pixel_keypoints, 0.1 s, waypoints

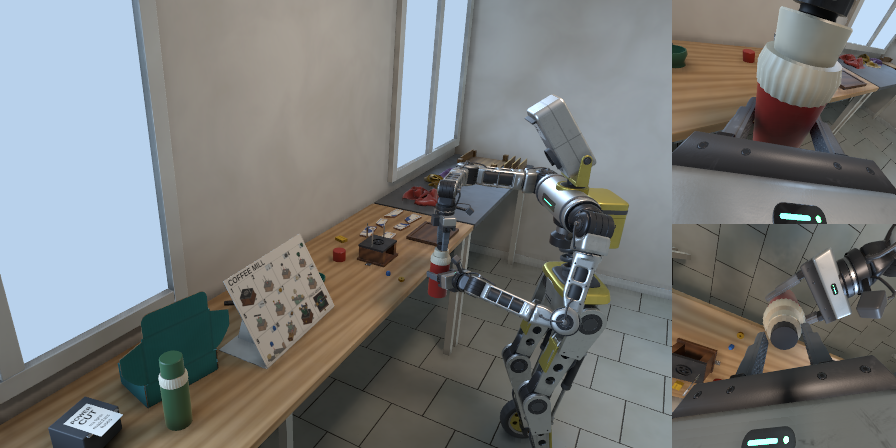R 383 73 1844, -1 93 37, 11 37 -92, 48. L 379 179 1892, -41 -15 90, 91 -15 39, 68. Base. Camera 1010, 1 -93 -38

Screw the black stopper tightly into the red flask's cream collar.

R607482500601523499609535500 L621582500609567499592573501 B500500500
